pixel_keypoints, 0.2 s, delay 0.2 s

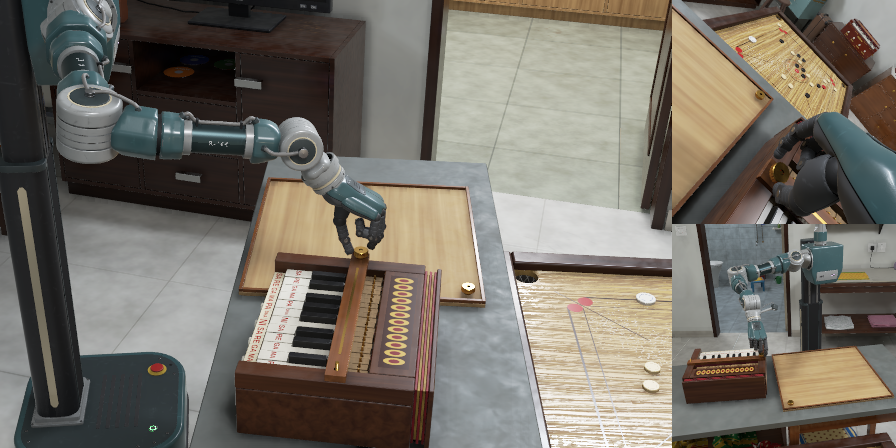R 40 35 1595, -2 88 48, 100 -2 8, 12, tips 8 29 124, 23 68 125, 6 45 70, -10 42 62, -21 41 56. Base. Camera 960, 2 -87 -49

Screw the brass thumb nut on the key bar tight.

R525435500517530500528529500t501516499i501483497m500500499r500500500l499500500 B500500500
